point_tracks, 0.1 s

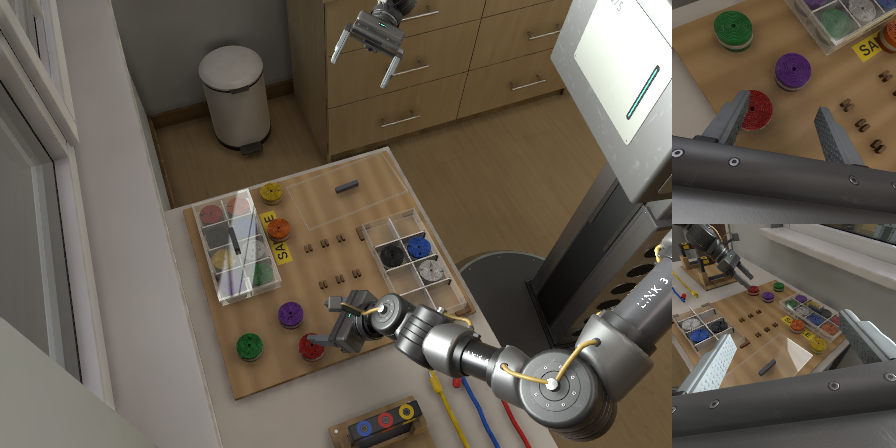R 54 -338 1229, -41 88 -25, -90 -44 -7, 110. L -26 195 1119, -64 15 75, 41 -76 50, 70. Base. Camera 1852, 0 -55 -83
0: (380.8, 25.1, 1.260)
1: (386.0, 81.8, 1.234)
2: (332.9, 54.7, 1.225)
10: (363.0, 319.7, 1.028)
11: (331.3, 302.1, 1.141)
12: (312.4, 340.4, 1.096)
base: (0.000, 0.000, 0.000)

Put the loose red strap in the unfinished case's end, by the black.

0: (380.8, 25.0, 1.260)
1: (385.9, 81.8, 1.234)
2: (332.8, 54.7, 1.225)
10: (350.9, 335.3, 1.027)
11: (320.8, 316.4, 1.140)
12: (301.4, 355.3, 1.095)
